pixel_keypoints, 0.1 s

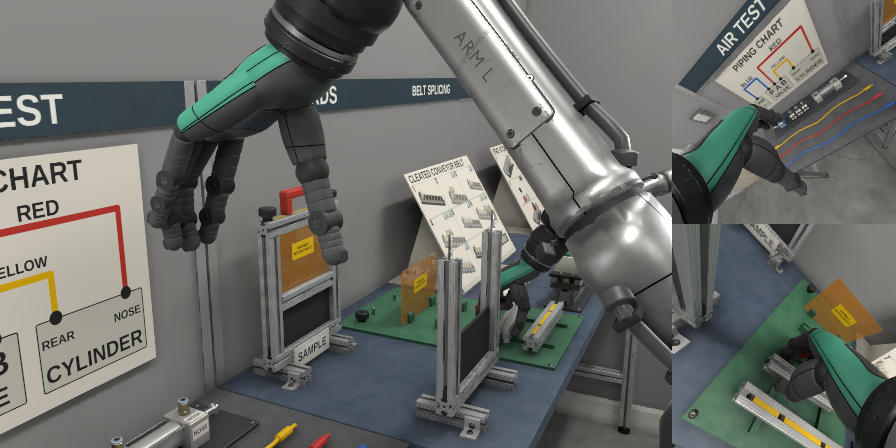R 306 193 1160, 9 98 19, -91 0 42, 20, tips 15 29 124, 24 64 125, 6 64 125, -10 40 64, -21 39 58. L -52 10 452, 2 98 21, 85 9 -51, 96, tips 15 12 123, 21 -106 124, 4 -106 125, -13 -107 122, -28 -104 102. Base. Camera 465, -2 -98 -21

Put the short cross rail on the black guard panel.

R664551498673647500659646495t503525492i498487496m500489495r500500497l501500498 L418260500 B500500500
